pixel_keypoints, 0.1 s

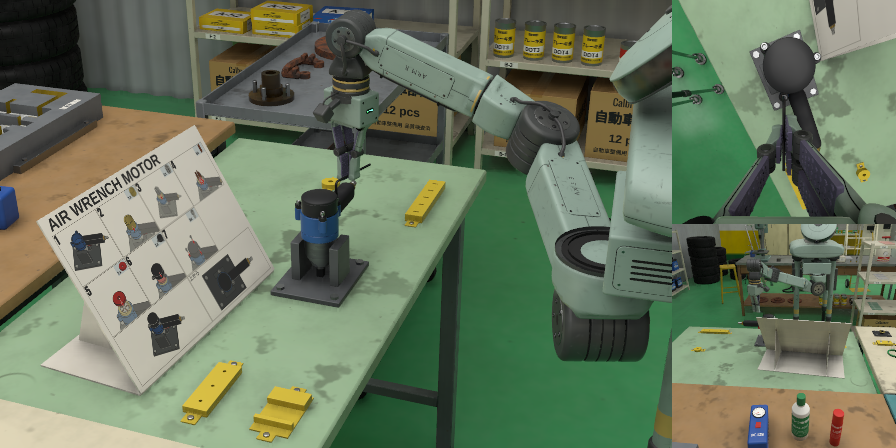R 27 -97 1781, 1 89 45, -74 -30 60, 3. Base. Camera 905, -1 -89 -45

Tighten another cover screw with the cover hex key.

R519327492522426492518421492 B500500500
